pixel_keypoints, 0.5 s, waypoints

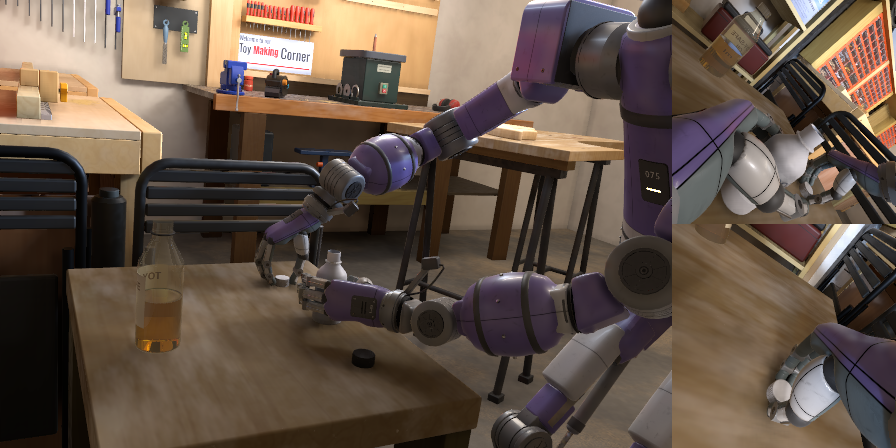R -105 105 1215, -11 97 23, -96 -4 -29, 26, tips 15 26 125, 21 66 126, 4 68 126, -12 68 122. L -11 98 1067, -36 -15 92, 93 3 36, 68, tips 15 -5 125, 21 -89 126, 4 -87 125, -12 -88 122. Camera 410, 11 -97 -23

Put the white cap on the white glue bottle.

R451491500452580498439579503t500505499i500495499m500492500r500490500 L515607517508580513469580518t500493500i500508500m500510500r500510500
